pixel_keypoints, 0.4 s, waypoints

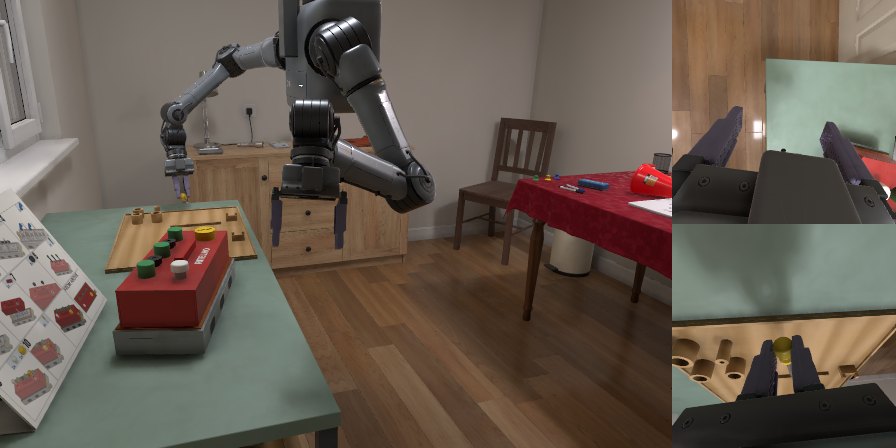R -529 -102 1763, 18 98 -9, 90 -13 42, 20. L -47 27 844, -3 99 -15, -99 -5 -15, 94. Base. Camera 511, 1 -95 -31

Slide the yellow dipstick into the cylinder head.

R344402441347456457355454460 L474418500 B500500500
